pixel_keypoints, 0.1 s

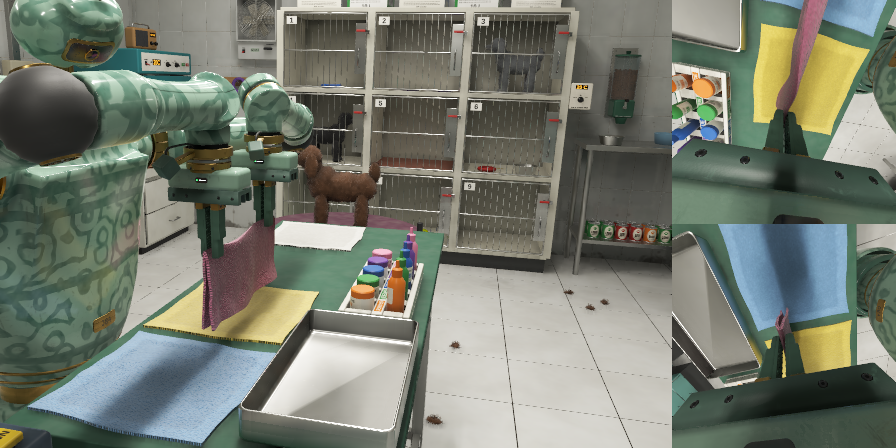R -183 37 877, -1 97 24, -96 -7 27, 6. L -128 -9 1063, -2 97 23, -96 -8 25, 4. Base. Camera 430, 3 -97 -24

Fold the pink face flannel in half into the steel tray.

R380418483394541483374538484 L433393486430493486439494487 B500500500
